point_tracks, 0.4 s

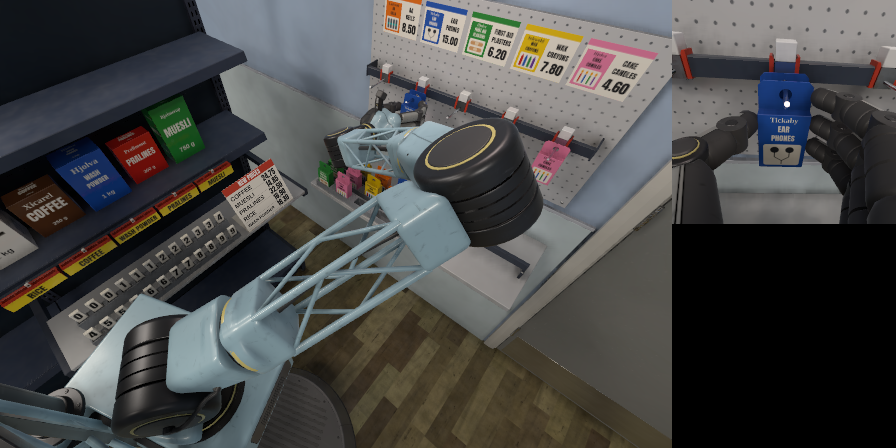R 211 -332 926, 69 -51 51, 72 52 -46, 52, tips 0 -38 176, 30 35 178, 0 37 178, -30 36 178. Base. Camera 835, -4 -62 -78
0: (381.1, 124.8, 0.864)
1: (396.3, 106.5, 0.942)
2: (416.3, 115.0, 0.909)
3: (0.000, -0.038, 0.176)
4: (0.030, 0.035, 0.178)
5: (0.000, 0.037, 0.178)
6: (-0.030, 0.036, 0.178)
base: (0.000, 0.000, 0.000)

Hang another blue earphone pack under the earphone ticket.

0: (381.8, 125.6, 0.867)
1: (396.5, 107.1, 0.946)
2: (417.3, 116.0, 0.912)
3: (0.000, -0.039, 0.176)
4: (0.030, 0.037, 0.179)
5: (0.000, 0.038, 0.178)
6: (-0.030, 0.037, 0.178)
